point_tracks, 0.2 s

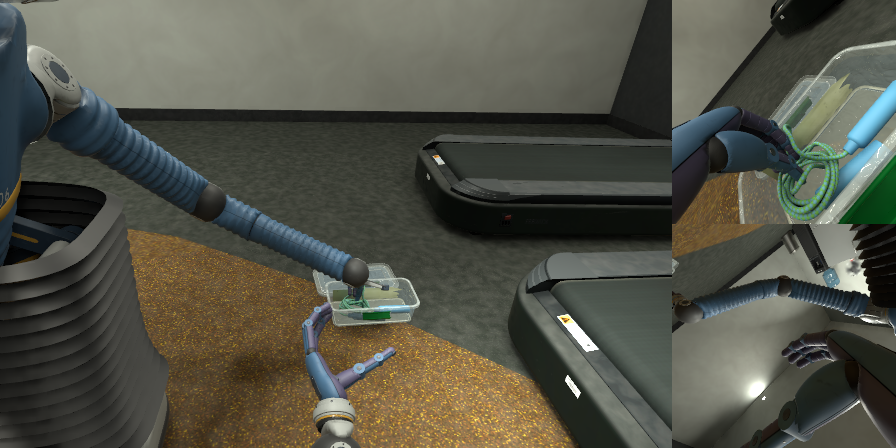R 39 202 801, 57 -55 61, -82 -40 41, 116, tips 15 -27 139, 23 111 142, 6 111 142, -10 112 138. L 73 250 1489, -2 78 62, -8 62 -78, 12, tips 15 -28 144, 23 -55 142, 6 -55 142, -10 -56 138. Camera 1001, 4 -88 -47
0: (317.6, 382.6, 0.729)
1: (388.4, 351.4, 0.773)
2: (326.4, 314.4, 0.829)
3: (0.015, -0.027, 0.139)
4: (0.023, 0.111, 0.142)
5: (0.006, 0.111, 0.142)
6: (-0.010, 0.112, 0.138)
10: (358.1, 270.9, 1.414)
11: (356.0, 299.5, 1.476)
12: (356.4, 292.5, 1.501)
13: (0.015, -0.028, 0.144)
14: (0.023, -0.055, 0.142)
15: (0.006, -0.055, 0.142)
16: (-0.010, -0.056, 0.138)

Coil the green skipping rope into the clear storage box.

0: (317.6, 382.8, 0.729)
1: (388.4, 351.5, 0.773)
2: (326.4, 314.4, 0.829)
3: (0.015, -0.028, 0.139)
10: (358.5, 266.8, 1.407)
11: (356.3, 295.7, 1.469)
12: (356.7, 288.7, 1.494)
15: (0.006, -0.056, 0.142)
